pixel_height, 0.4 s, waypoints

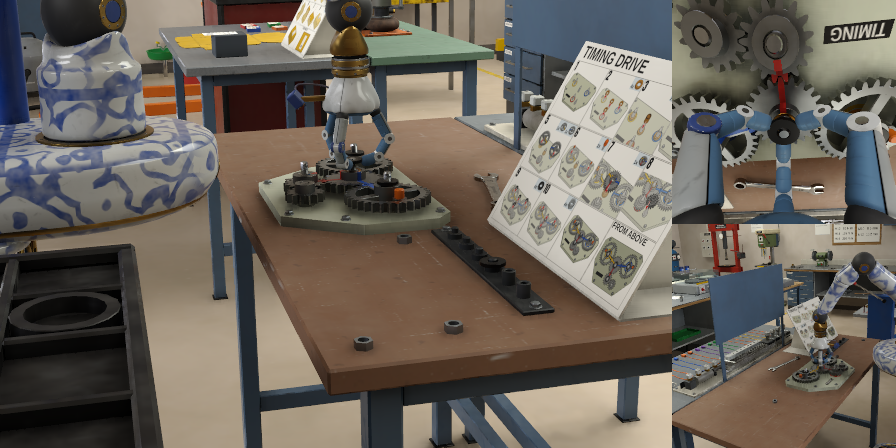R 17 394 1681, 0 100 0, 38 0 93, 29, tips 0 -23 132, 20 10 132, -19 10 132. Base. Camera 452, -1 28 96, 100 3 0

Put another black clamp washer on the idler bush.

R352170050500500500486t500505498i493496496m508496495 B500500500
